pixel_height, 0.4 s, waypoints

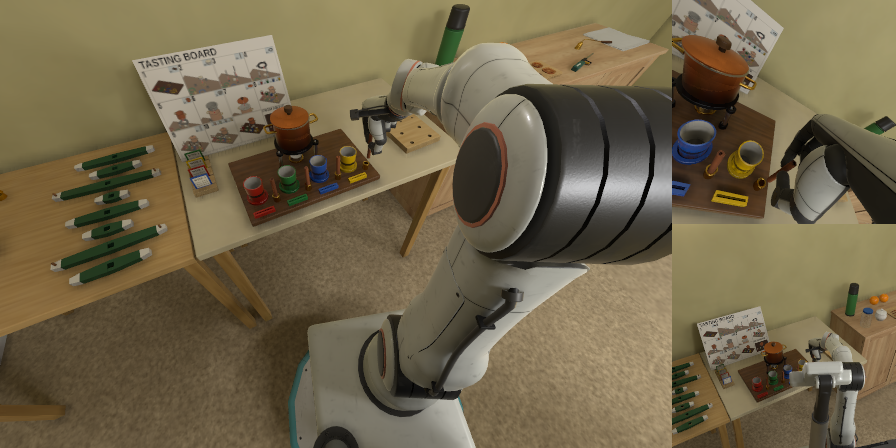R 104 509 645, 0 100 7, -19 -7 98, 0, tips 24 51 155, 26 79 157, 9 64 89, -14 60 80, -31 59 73. Base. Camera 614, 0 82 57, 100 0 0

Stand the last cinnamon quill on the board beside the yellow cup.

R367149092499500501500t501505498i501494497m500500500r500500500l501500500 B500500500
